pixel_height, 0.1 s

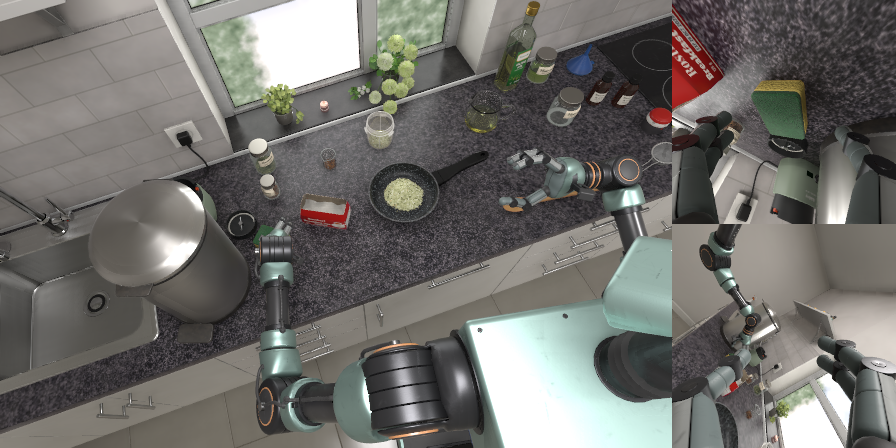R 294 734 452, -98 -16 -14, 8 -90 44, 74, tips 0 -46 145, 12 45 147, -12 45 147. L -273 1021 471, -27 83 49, -57 27 -77, 114, tips 0 66 145, 12 -65 147, -12 -65 147. Camera 1088, -8 89 45, 100 9 0

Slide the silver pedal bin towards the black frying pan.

R511181354500500500501t500500500i500500500m500500500 L272243069511515499501t500500500i500500500m500500500
